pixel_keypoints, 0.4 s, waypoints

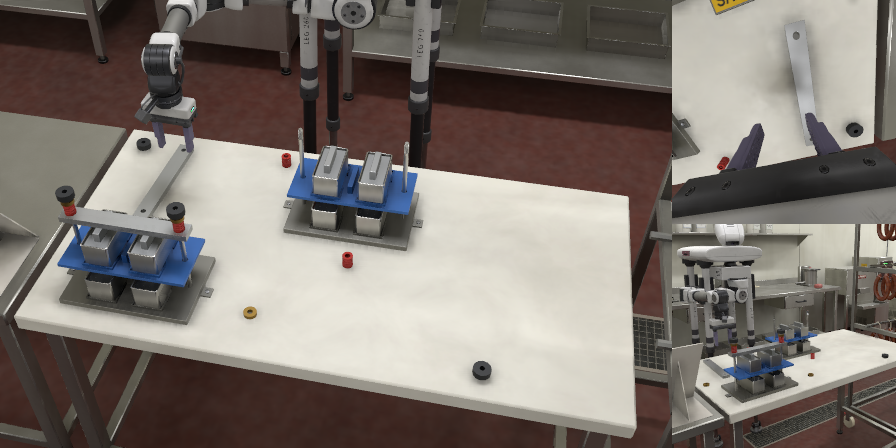R -365 -183 1941, 2 72 69, -96 -17 21, 58. Base. Camera 2140, -1 -72 -69

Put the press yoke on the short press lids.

R318350532341415531311406531 B500500500
